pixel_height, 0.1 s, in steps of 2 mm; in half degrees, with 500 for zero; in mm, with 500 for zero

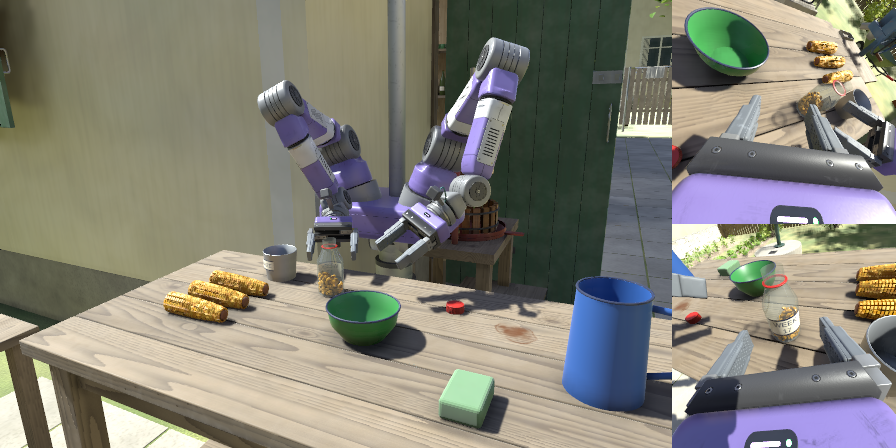R -25 381 1112, -6 34 -94, -100 0 7, 94. L 106 344 995, -81 51 -30, -50 -32 81, 62. Camera 1252, -1 27 96, 100 4 0

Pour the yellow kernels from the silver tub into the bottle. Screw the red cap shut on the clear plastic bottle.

R331253434500500500500 L400256450512493486500
